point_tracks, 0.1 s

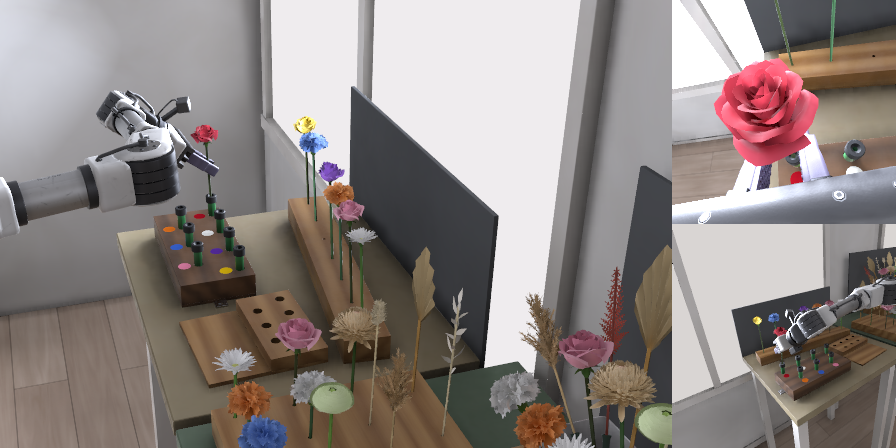R -257 -117 1941, 69 43 58, 40 44 -80, 24. Camera 927, 1 -89 -45
0: (160.8, 137.1, 1.872)
1: (205.0, 161.2, 1.959)
2: (211.5, 169.6, 1.923)

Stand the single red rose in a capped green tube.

0: (160.2, 137.2, 1.870)
1: (204.6, 160.9, 1.958)
2: (211.1, 169.4, 1.922)
